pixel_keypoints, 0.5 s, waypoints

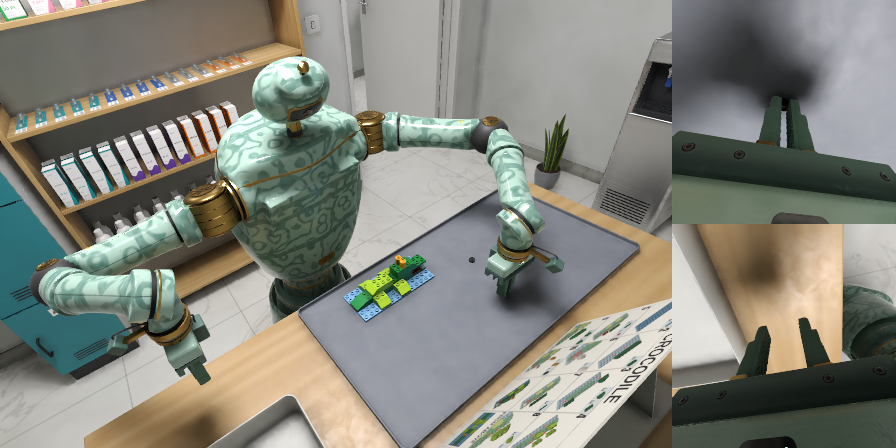R -254 269 690, 12 77 62, -56 -46 69, 35. L 399 155 881, 13 77 62, -82 43 -37, 8. Base. Camera 1542, -13 -77 -62

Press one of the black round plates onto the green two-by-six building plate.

R338656500 L663503469653565474659559470
